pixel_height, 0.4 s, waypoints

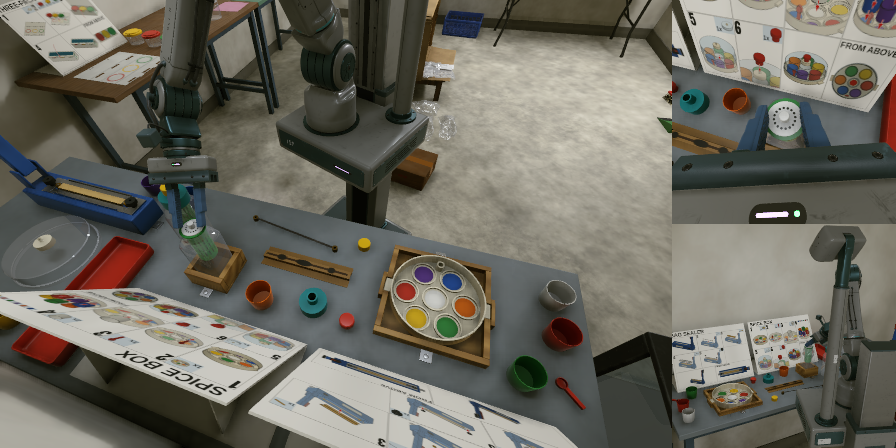R -299 441 376, 3 71 -70, -100 1 -3, 34. Base. Camera 626, -3 77 63, 100 4 0

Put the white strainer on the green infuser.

R187215194500500500500 B500500500
